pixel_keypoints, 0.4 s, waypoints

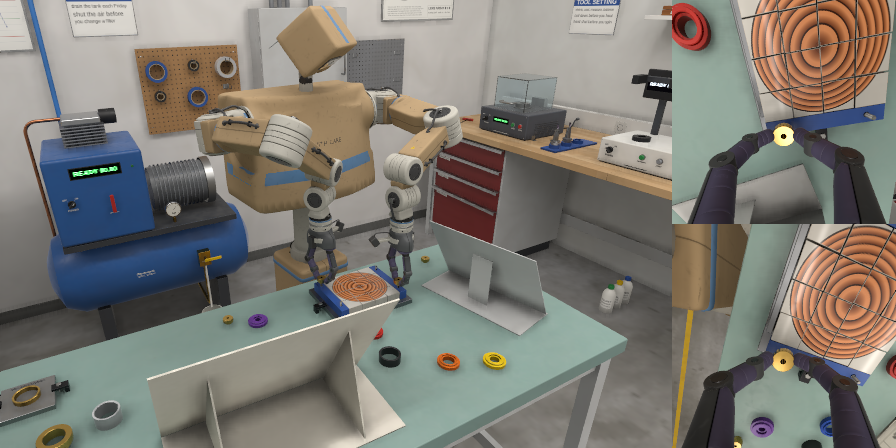R -38 143 1286, 1 91 41, 73 28 -62, 20, tips 0 -19 146, 0 17 146. L 169 146 1274, 1 91 41, -36 -38 85, 20, tips 0 18 145, 0 -18 146. Base. Camera 728, -1 -91 -41

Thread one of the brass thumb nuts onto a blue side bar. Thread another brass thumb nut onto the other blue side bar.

R484519501482576497488581504t500511496i500484494 L563521501559577496563584506t500491497i500515495 B500500500
